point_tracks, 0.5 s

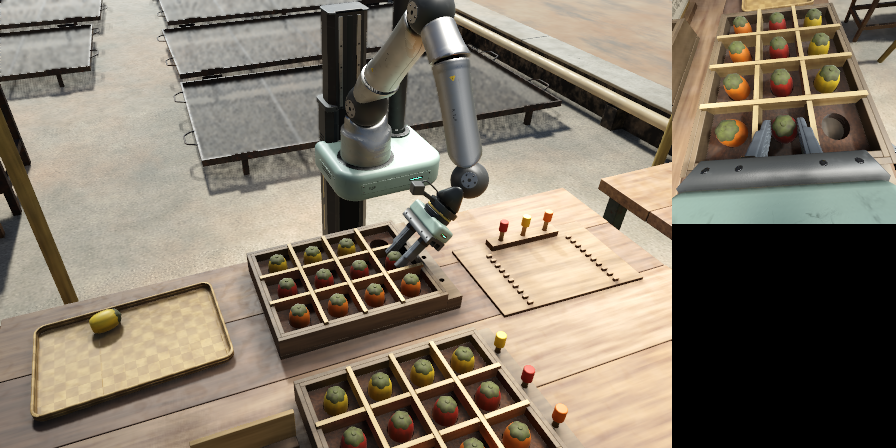R 131 71 1161, -65 72 24, -34 -56 76, 36. Base. Camera 802, -1 -81 -59
0: (434.0, 215.3, 1.133)
1: (401.3, 263.7, 1.140)
2: (390.1, 248.1, 1.183)
base: (0.000, 0.000, 0.000)

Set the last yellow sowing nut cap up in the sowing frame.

0: (433.5, 215.3, 1.133)
1: (402.4, 265.9, 1.135)
2: (388.3, 246.1, 1.188)
